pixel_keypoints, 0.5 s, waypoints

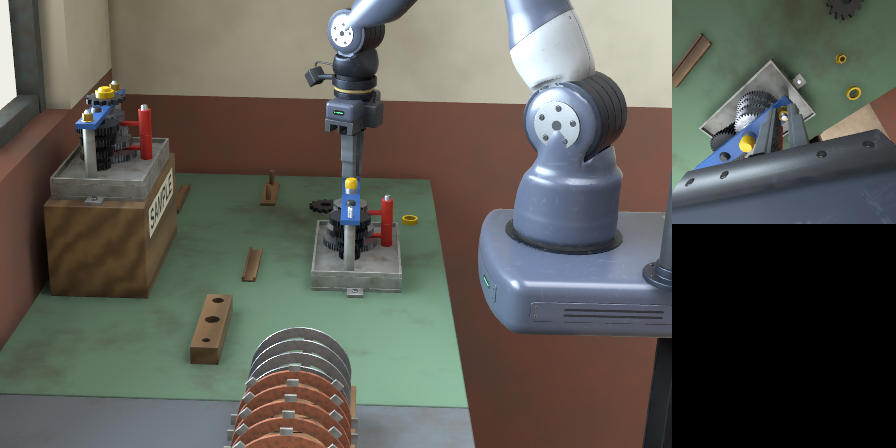R 25 -88 1730, -3 93 37, 42 -32 85, 12. Camera 669, 2 -93 -36

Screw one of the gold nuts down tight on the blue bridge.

R517308500507418507524416493
